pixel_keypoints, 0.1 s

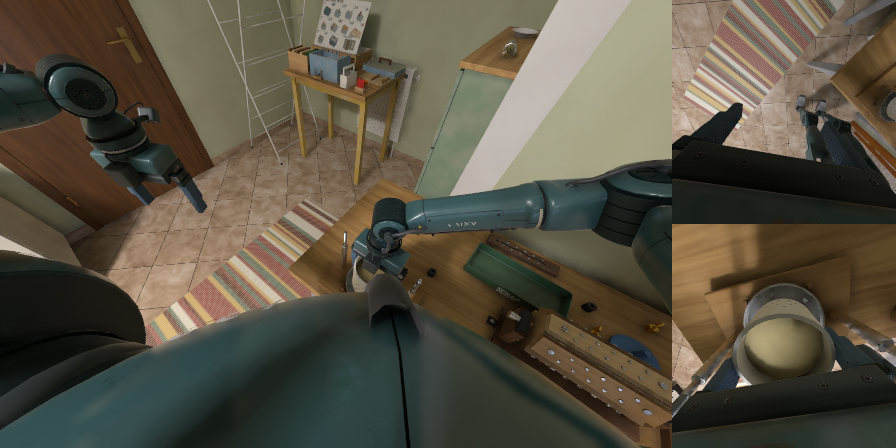R 96 122 560, 0 63 78, 78 49 -39, 103. L -327 -45 449, 0 62 79, 98 15 -12, 110. Base. Camera 626, 0 -62 -79

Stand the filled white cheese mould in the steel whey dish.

R545532502519552499558592504 L294386499 B500500500
